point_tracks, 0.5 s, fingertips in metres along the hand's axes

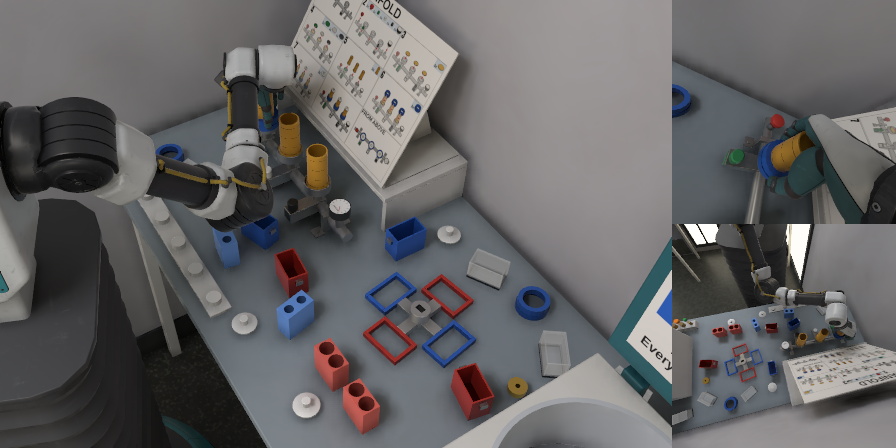R -153 -237 1664, 0 67 74, -26 -71 65, 53, tips 15 13 124, 21 82 126, 4 81 126, -12 75 122, -28 78 109. Base. Camera 1186, 0 -67 -74
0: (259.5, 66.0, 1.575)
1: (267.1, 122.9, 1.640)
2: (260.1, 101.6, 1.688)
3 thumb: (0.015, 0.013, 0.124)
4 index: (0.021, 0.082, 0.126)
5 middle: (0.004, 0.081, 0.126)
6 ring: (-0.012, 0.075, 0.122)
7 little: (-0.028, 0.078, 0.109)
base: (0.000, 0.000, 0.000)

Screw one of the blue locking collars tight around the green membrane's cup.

0: (259.5, 65.9, 1.575)
1: (255.6, 119.5, 1.648)
2: (270.6, 104.5, 1.681)
3 thumb: (0.016, 0.031, 0.121)
4 index: (0.021, 0.069, 0.124)
5 middle: (0.004, 0.073, 0.124)
6 ring: (-0.012, 0.074, 0.122)
7 little: (-0.028, 0.076, 0.109)
base: (0.000, 0.000, -0.001)
